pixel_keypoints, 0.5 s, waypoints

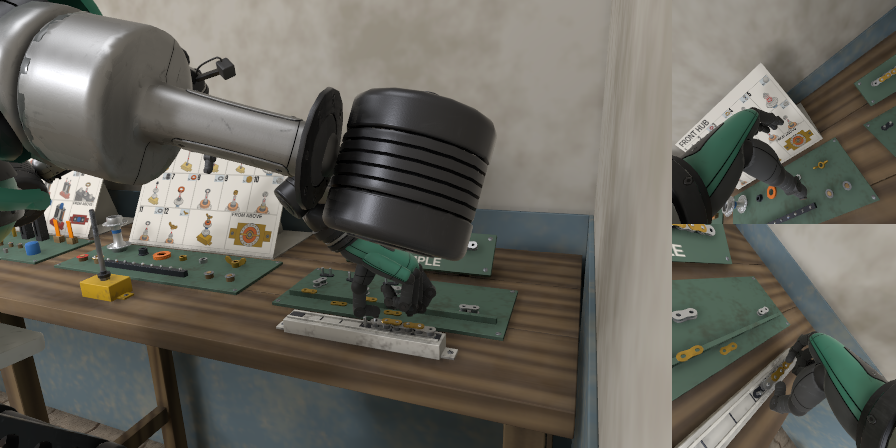R 79 132 713, 6 96 28, 100 -5 -6, 19, tips 17 23 107, 17 71 108, 7 43 73, -10 41 64, -21 38 57. L -209 -120 995, 6 96 28, -43 27 -86, 96, tips 15 12 123, 21 -106 124, 4 -106 125, -13 -107 122, -28 -104 102. Base. Camera 370, -6 -96 -28

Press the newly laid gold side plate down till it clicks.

R555515500549645485567633517t500499500i500500500m500500501r500499502l500501503 L384312500 B500500500
